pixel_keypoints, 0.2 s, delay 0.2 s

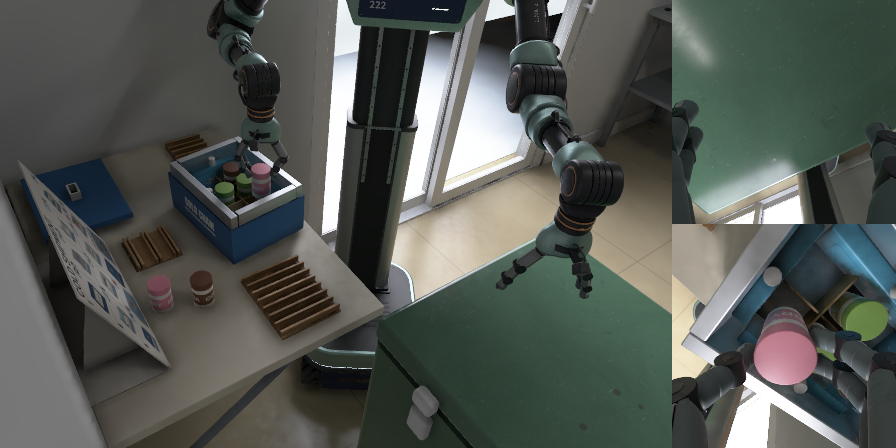R -178 -128 1314, -8 75 66, -100 -10 -1, 39, tips 0 -28 145, 12 28 146, -12 28 147. L 378 111 1004, -7 75 66, -100 -6 -4, 126, tips 0 75 145, 12 -74 147, -12 -74 147. Base. Camera 1806, 7 -75 -66

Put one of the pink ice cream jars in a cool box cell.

R426383528434446526417443526t500512496i500490498m500490498 L727518500 B500500500
